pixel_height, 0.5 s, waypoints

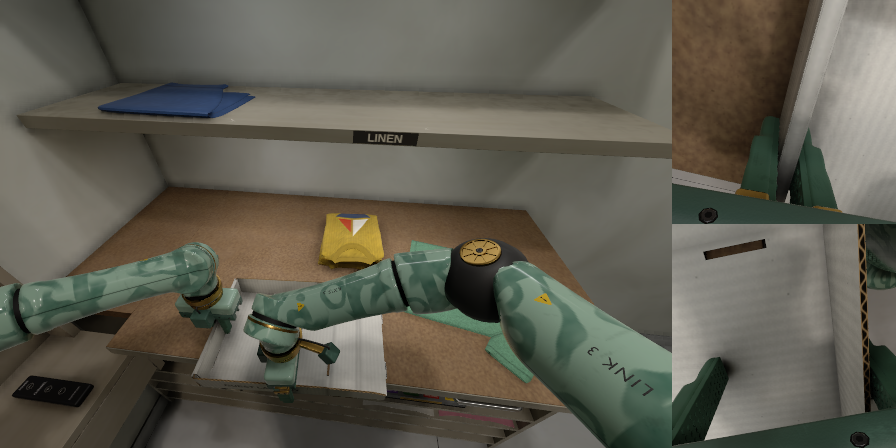R -91 570 215, 0 100 3, -2 3 -100, 88. L -258 562 304, -1 100 0, 100 1 -6, 10. Base. Head 6 40. Camera 583, 0 64 76, 100 0 0

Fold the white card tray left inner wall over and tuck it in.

R291371007497500500499 L223328010499500500497 B500500500
